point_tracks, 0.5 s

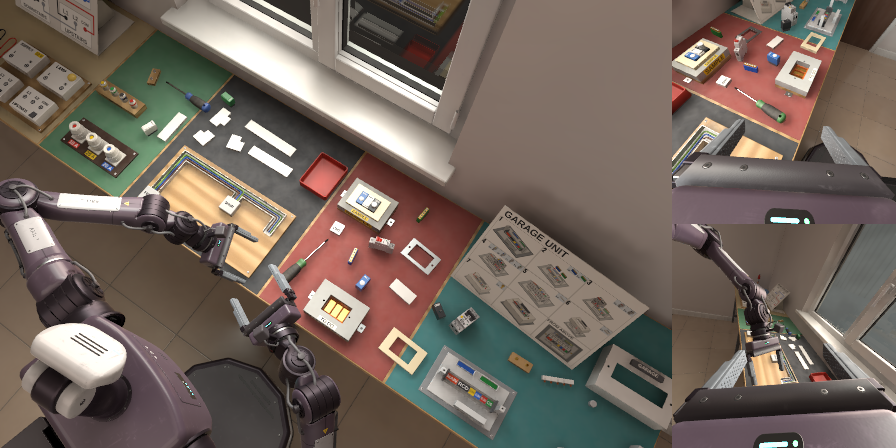R -180 140 1153, -49 -71 51, 74 -65 -20, 110. L -241 96 1406, 69 42 60, -22 90 -37, 110. Base. Camera 1508, 1 -38 -92
0: (276.9, 330.2, 1.092)
1: (233.2, 304.2, 1.166)
2: (274.6, 267.6, 1.141)
10: (208.8, 241.0, 1.334)
11: (238.7, 281.3, 1.382)
12: (252.5, 236.6, 1.430)
base: (0.000, 0.000, 0.000)

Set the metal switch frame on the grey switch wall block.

0: (283.2, 335.4, 1.151)
1: (242.6, 318.9, 1.236)
2: (283.7, 282.6, 1.235)
10: (208.7, 241.1, 1.334)
11: (238.6, 281.3, 1.382)
12: (252.4, 236.7, 1.430)
